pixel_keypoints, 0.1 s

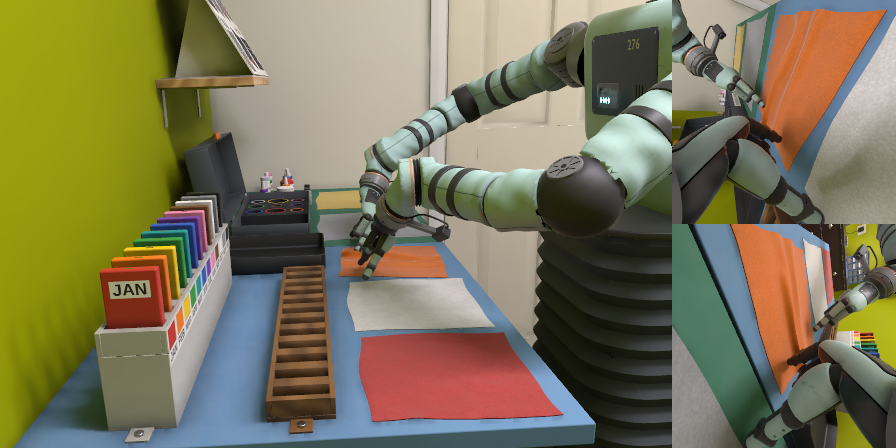R 41 36 1192, -47 84 25, 5 31 -95, 62, tips 13 -11 103, 13 91 103, 6 37 62. L 50 77 985, -47 87 14, 4 18 -98, 60, tips 13 11 103, 13 -88 104, 5 -36 62. Base. Camera 345, -3 -97 -25

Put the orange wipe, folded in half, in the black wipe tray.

R545453500516514502519535497t500500500i501504497m500500500 L559479508528575508524558508t500500500i500500500m500500500 B500500500
